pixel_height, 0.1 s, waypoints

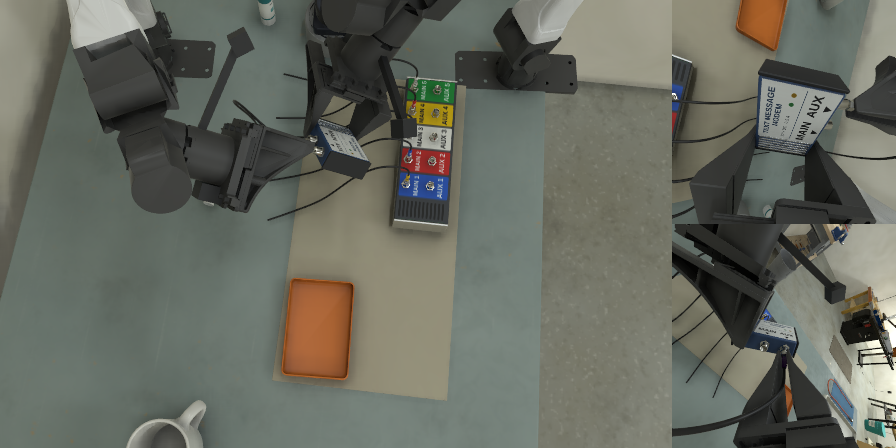R -44 700 310, 84 54 -5, 46 -76 -45, 8. L -14 763 350, -51 78 -36, -84 -54 4, 60. Camera 929, -1 96 29, 100 1 0

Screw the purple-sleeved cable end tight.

R303144229534522497519 L328135165500500499490
